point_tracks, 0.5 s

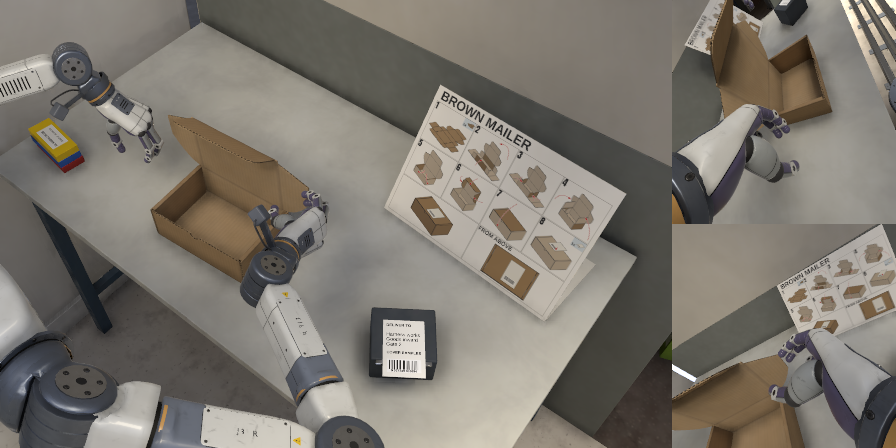R -82 -35 1302, -34 -40 85, 93 -31 22, 46, tips 15 16 124, 24 77 125, 6 78 125, -10 40 66, -21 39 59. L -422 -153 1490, -8 59 81, -96 -25 9, 46, tips 15 -16 125, 24 -77 125, 6 -77 125, -10 -41 68, -21 -39 59. Base. Camera 1219, 0 -62 -79
0: (310.6, 231.0, 1.200)
1: (273.5, 209.5, 1.294)
2: (307.4, 198.5, 1.309)
3: (0.015, 0.016, 0.124)
4: (0.024, 0.077, 0.125)
5: (0.006, 0.078, 0.125)
6: (-0.010, 0.040, 0.066)
7: (-0.021, 0.039, 0.059)
10: (125.3, 109.2, 1.394)
11: (119.5, 146.3, 1.493)
12: (149.1, 153.9, 1.488)
13: (0.015, -0.016, 0.125)
14: (0.024, -0.077, 0.125)
15: (0.006, -0.077, 0.125)
16: (-0.010, -0.041, 0.068)
17: (-0.021, -0.039, 0.059)
base: (0.000, 0.000, 0.000)

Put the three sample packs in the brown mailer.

0: (348.7, 238.7, 1.253)
1: (299.1, 205.7, 1.313)
2: (328.4, 202.1, 1.350)
3: (0.015, 0.015, 0.124)
5: (0.006, 0.078, 0.126)
6: (-0.010, 0.041, 0.066)
7: (-0.021, 0.039, 0.060)
10: (78.5, 85.8, 1.431)
11: (75.7, 129.8, 1.521)
12: (107.3, 127.0, 1.531)
16: (-0.010, -0.041, 0.067)
